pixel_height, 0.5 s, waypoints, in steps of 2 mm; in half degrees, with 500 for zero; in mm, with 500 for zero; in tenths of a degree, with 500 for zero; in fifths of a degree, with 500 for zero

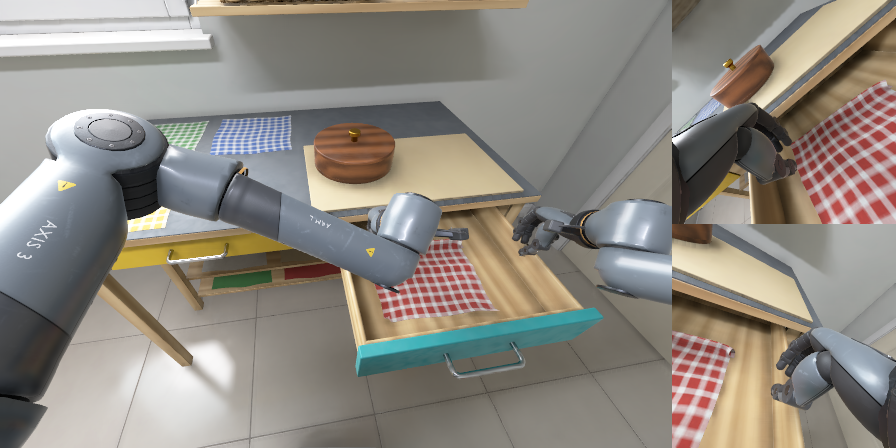R 415 459 397, -13 99 11, 25 -8 96, 21, tips 17 27 123, 25 66 124, 6 65 124, -13 40 67. L 111 455 391, 0 100 6, 9 6 -99, 21, tips 17 -28 124, 25 -66 125, 6 -66 125, -13 -40 66. Base. Head 0 45. Camera 1218, 0 71 71, 100 0 0

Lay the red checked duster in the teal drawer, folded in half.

R478237386490445483500t500500500i500500500m500500500r500500500 L386244381500500500501t500501500i500499499m500500500r500500500 B500500500 E500500
